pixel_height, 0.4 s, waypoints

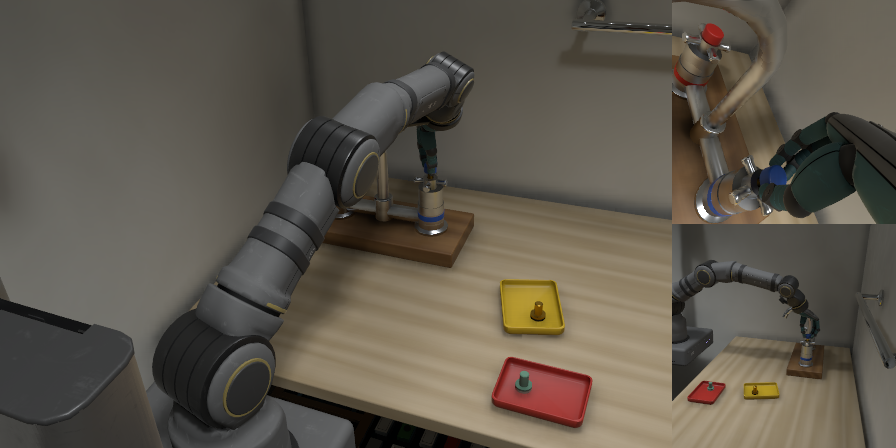R 111 606 1108, 2 100 -4, -8 4 100, 15, tips 13 24 104, 18 52 105, 3 51 105. Base. Camera 763, -4 54 84, 100 8 0

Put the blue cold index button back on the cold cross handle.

R429169147499500499485t499512496i499494498m500495498 B500500500
